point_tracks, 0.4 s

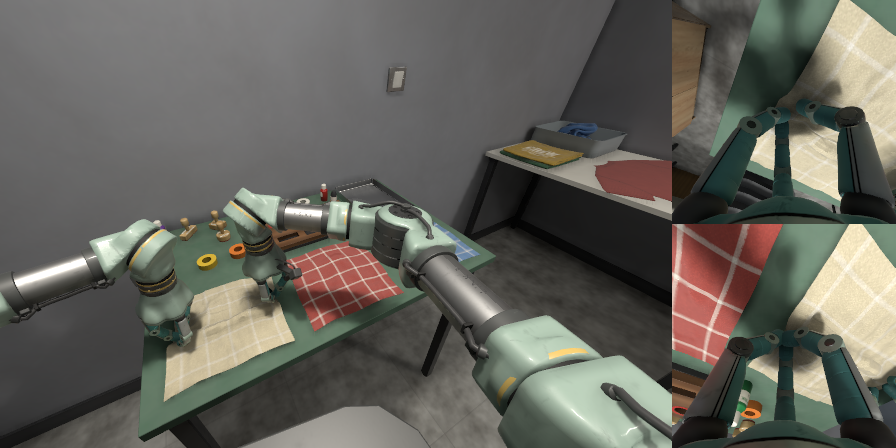R -152 168 633, 4 80 59, -88 31 -36, 0, tips 0 -6 146, 6 1 141, -7 7 147. L -339 239 560, -9 84 53, 2 -53 85, 10, tips 0 24 146, 0 0 146, -10 -9 147. Base. Head -19 35. Camera 533, 0 -82 -57
0: (262.0, 256.3, 0.562)
1: (276.3, 290.6, 0.637)
2: (268.3, 294.0, 0.630)
3: (0.000, -0.006, 0.146)
4: (0.006, 0.001, 0.141)
5: (-0.007, 0.007, 0.147)
10: (162.5, 295.5, 0.497)
11: (180.6, 328.4, 0.573)
12: (173.1, 340.8, 0.547)
13: (0.000, 0.024, 0.146)
14: (0.000, 0.000, 0.146)
15: (-0.010, -0.009, 0.147)
base: (0.000, 0.000, 0.000)
head: (-0.327, 0.604)

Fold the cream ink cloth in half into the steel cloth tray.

0: (261.8, 256.3, 0.563)
1: (281.4, 288.3, 0.643)
2: (262.8, 296.2, 0.626)
3: (0.000, 0.019, 0.128)
4: (-0.015, -0.008, 0.125)
5: (0.024, -0.014, 0.118)
10: (162.9, 296.4, 0.498)
11: (182.1, 326.7, 0.580)
12: (171.7, 344.1, 0.544)
13: (0.000, -0.002, 0.133)
14: (-0.027, 0.015, 0.122)
15: (0.020, 0.011, 0.122)
